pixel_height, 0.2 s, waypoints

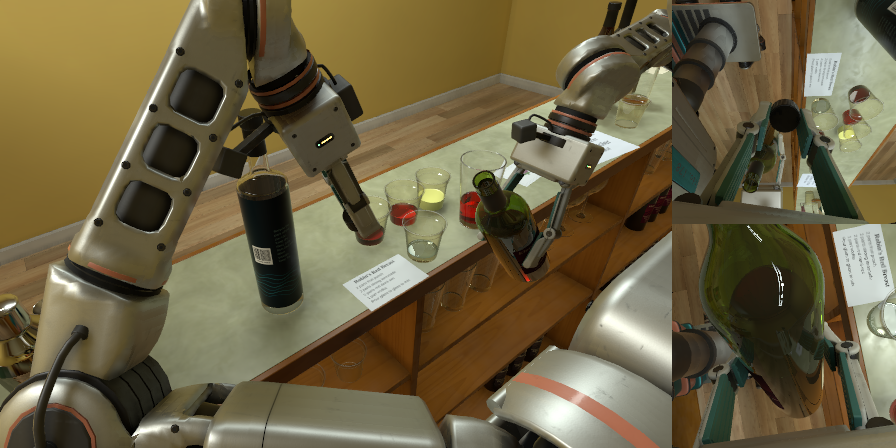R 249 439 537, -36 90 -23, -59 -3 81, 72. L 10 297 436, 32 92 24, -40 -10 91, 31. Camera 568, -3 59 81, 100 5 0

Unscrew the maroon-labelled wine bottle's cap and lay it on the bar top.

R509240131500500500490 L314242232502530516469
